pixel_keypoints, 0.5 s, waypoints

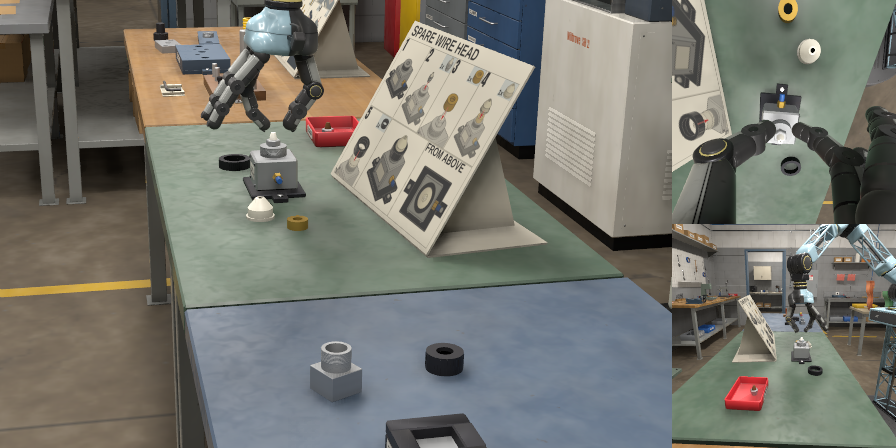R -95 -172 1805, -7 95 30, -96 2 -28, 20, tips 0 -23 176, 30 107 170, 0 21 179, -30 106 171. Camera 1436, 1 -95 -32

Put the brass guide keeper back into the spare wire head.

R456264436480379442428382435t500478500i500518487m500521500r500518486
